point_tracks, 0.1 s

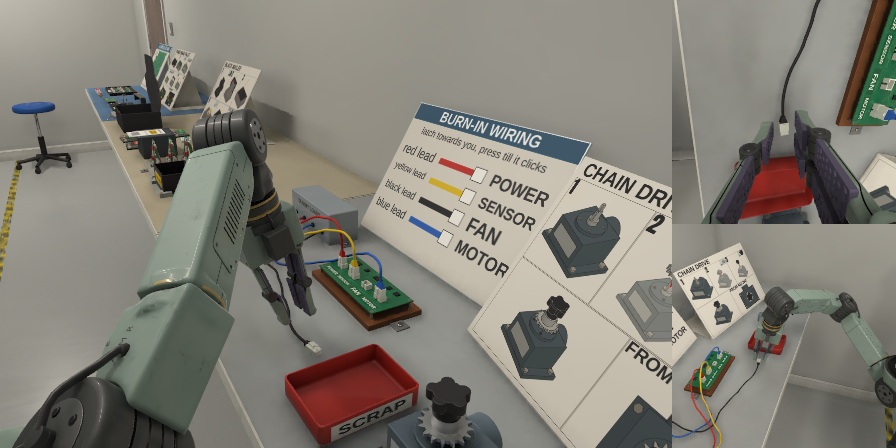R -62 114 696, 25 86 45, 79 -45 42, 23. Camera 1296, 0 -92 -39
0: (263.6, 231.5, 0.642)
1: (278.1, 312.4, 0.687)
2: (303.3, 296.5, 0.705)

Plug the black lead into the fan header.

0: (288.8, 236.6, 0.662)
1: (287.3, 320.1, 0.695)
2: (312.1, 308.2, 0.718)
